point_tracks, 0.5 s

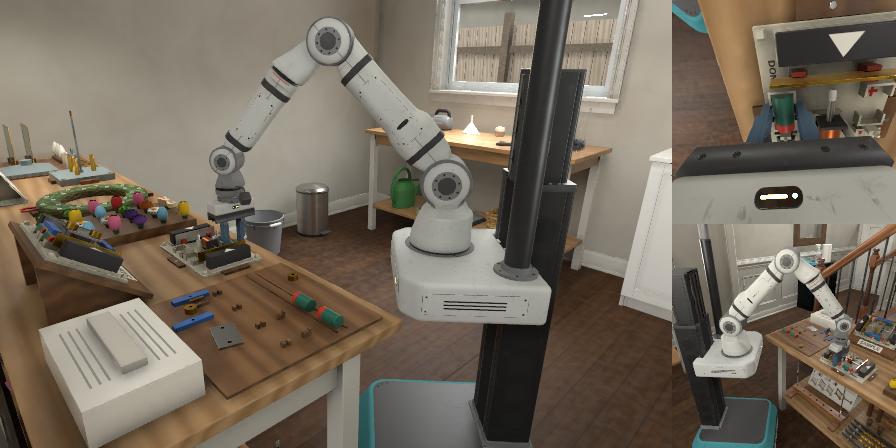R -268 52 1185, 0 94 33, -74 22 -63, 30. Base. Camera 459, 0 -94 -33
0: (229.5, 198.8, 1.145)
1: (241.3, 240.4, 1.201)
2: (224.3, 245.2, 1.169)
base: (0.000, 0.000, 0.000)

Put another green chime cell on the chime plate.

0: (229.4, 188.9, 1.134)
1: (241.1, 231.4, 1.190)
2: (224.1, 235.9, 1.158)
